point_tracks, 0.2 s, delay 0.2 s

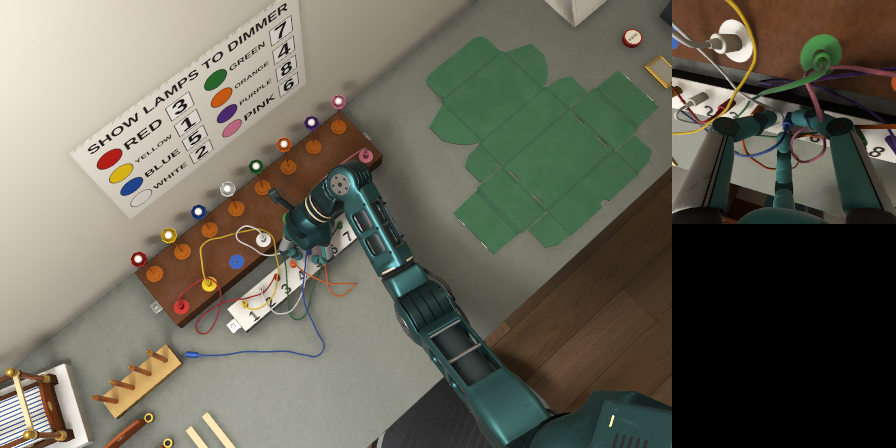R -56 56 1427, -6 49 87, 94 -27 21, 22, tips 0 -19 153, 17 10 153, -17 10 153. Base. Camera 2211, 0 -30 -96
0: (308.8, 221.6, 1.323)
1: (297.2, 253.6, 1.422)
2: (317.0, 247.8, 1.431)
3: (0.000, -0.019, 0.153)
4: (0.017, 0.010, 0.153)
5: (-0.017, 0.010, 0.153)
base: (0.000, 0.000, 0.000)

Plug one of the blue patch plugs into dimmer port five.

0: (309.0, 217.7, 1.306)
1: (298.0, 250.2, 1.406)
2: (316.9, 244.8, 1.414)
3: (0.000, -0.018, 0.152)
4: (0.015, 0.009, 0.153)
5: (-0.016, 0.009, 0.153)
